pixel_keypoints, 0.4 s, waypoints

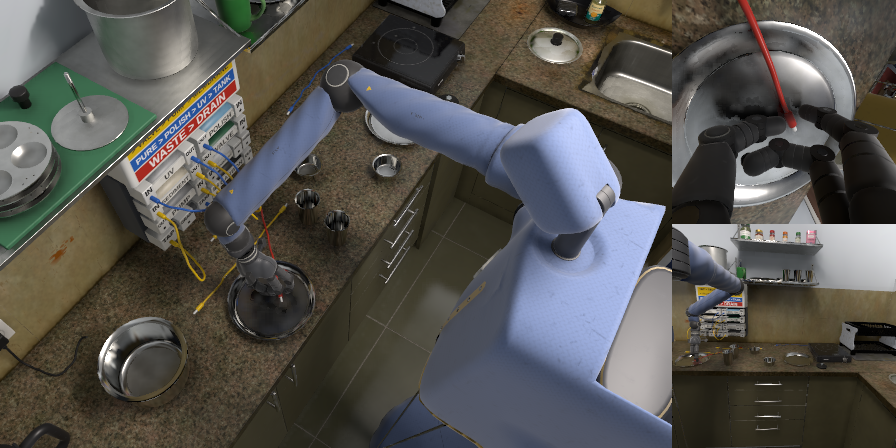R -172 196 1650, 32 62 71, 91 -1 -41, 0, tips 0 -9 165, 15 28 178, -15 -25 119. Base. Camera 1502, 0 -55 -83

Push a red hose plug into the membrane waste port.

R422564500436600500442601500t500499504i500476496m500500500 B500500500
